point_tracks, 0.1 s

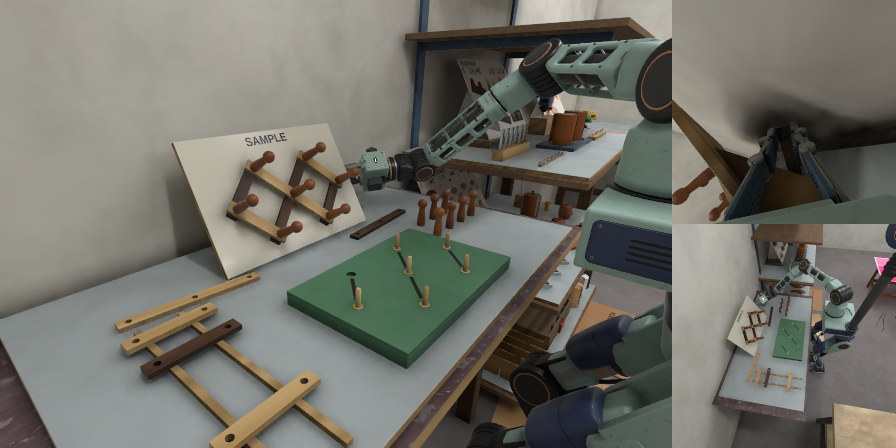R -51 -117 1006, -99 14 -9, -1 48 88, 21. Base. Camera 1073, 0 -93 -36
0: (360.7, 171.9, 1.017)
1: (315.1, 173.3, 0.988)
2: (315.6, 182.5, 1.024)
base: (0.000, 0.000, 0.000)

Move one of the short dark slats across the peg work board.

0: (361.6, 172.4, 1.011)
1: (315.6, 177.1, 1.003)
2: (316.5, 181.9, 1.020)
